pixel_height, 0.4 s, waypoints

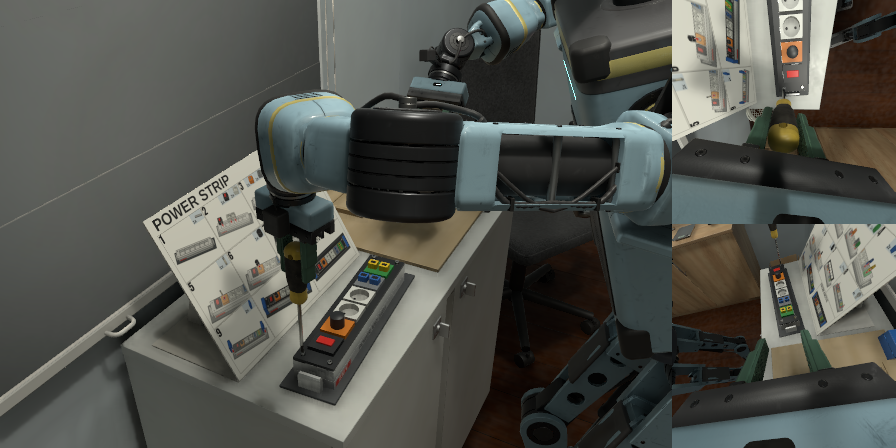R 160 504 1186, -37 62 -70, -89 0 46, 46. L -69 534 779, 0 100 1, 74 1 -67, 33. Base. Camera 753, -1 51 86, 100 2 0

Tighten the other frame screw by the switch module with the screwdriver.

R422135250 L296267218500402499467 B500500500
